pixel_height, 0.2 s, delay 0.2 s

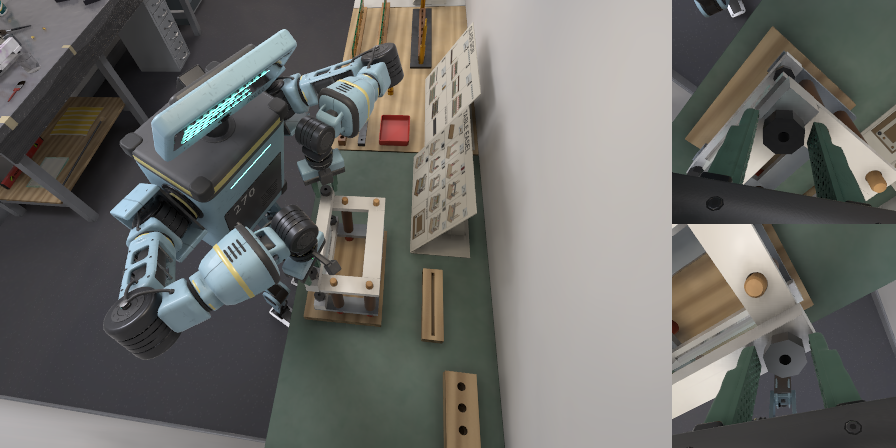R -134 788 349, 0 100 0, -41 0 -91, 40. L -102 789 596, 0 100 0, 94 0 35, 41. Base. Camera 1084, -8 85 52, 100 9 0

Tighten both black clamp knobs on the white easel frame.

R310271296500401500500 L325189295500401500500
